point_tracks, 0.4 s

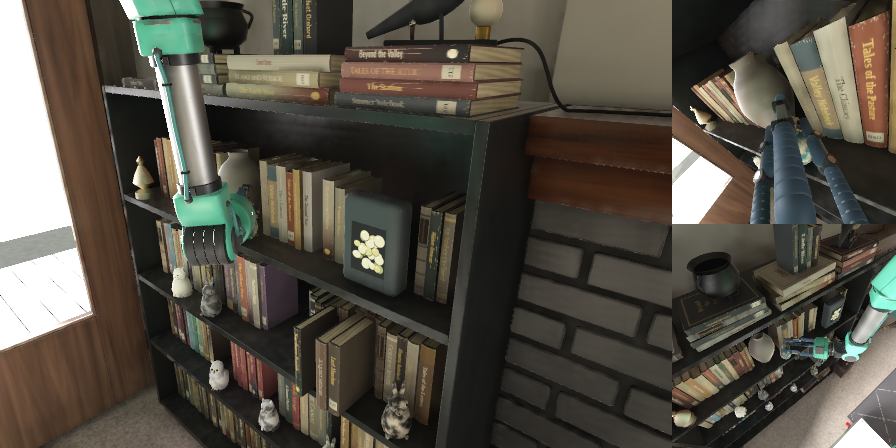R -218 -56 1010, -1 -29 96, 97 -25 -7, 47. Camera 715, 1 -93 -36
0: (233.0, 213.1, 0.895)
1: (231.0, 203.4, 1.012)
2: (257.5, 196.2, 1.007)

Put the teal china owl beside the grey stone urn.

0: (237.6, 217.2, 0.898)
1: (233.5, 207.0, 1.013)
2: (258.0, 199.9, 1.012)
